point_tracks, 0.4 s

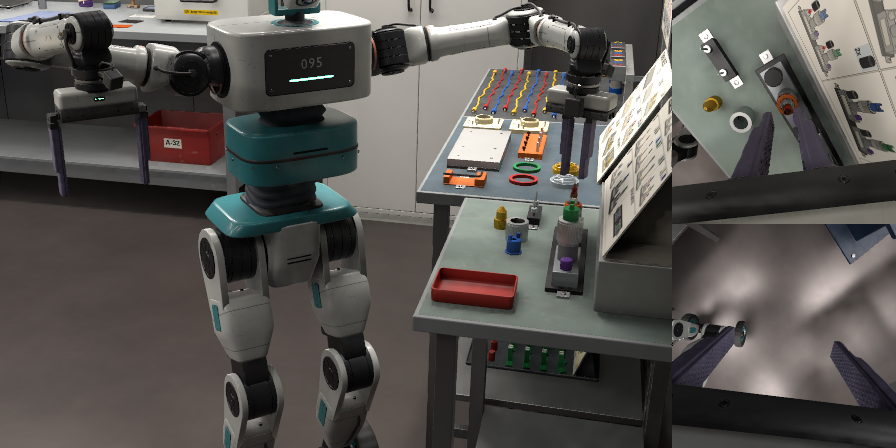R -397 -72 1611, 1 93 37, -89 17 -42, 128. L 486 -109 1912, 0 93 37, 80 23 -55, 28. Base. Camera 771, -1 -93 -37
0: (96.9, 113.2, 1.567)
1: (145.9, 174.6, 1.642)
2: (60.2, 187.7, 1.580)
10: (579.2, 112.3, 1.867)
11: (584.3, 171.8, 1.898)
12: (562.2, 167.2, 1.925)
base: (0.000, 0.000, 0.000)

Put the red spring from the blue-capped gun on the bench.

0: (96.8, 113.1, 1.567)
1: (145.9, 174.5, 1.642)
2: (60.2, 187.7, 1.581)
10: (580.8, 112.8, 1.865)
11: (586.7, 172.3, 1.896)
12: (564.5, 167.9, 1.923)
